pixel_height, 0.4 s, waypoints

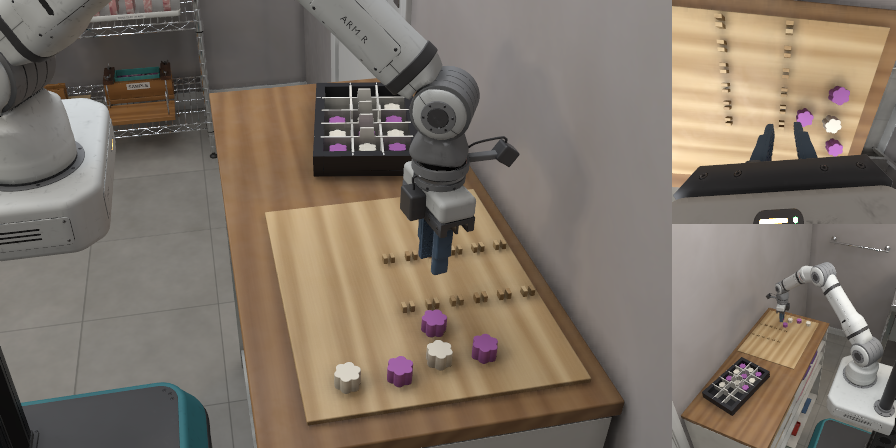R 123 624 812, 0 100 0, 35 0 -94, 27. Base. Camera 723, -1 57 82, 100 1 0

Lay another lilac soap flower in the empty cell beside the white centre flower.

R436287080500502500500 B500500500
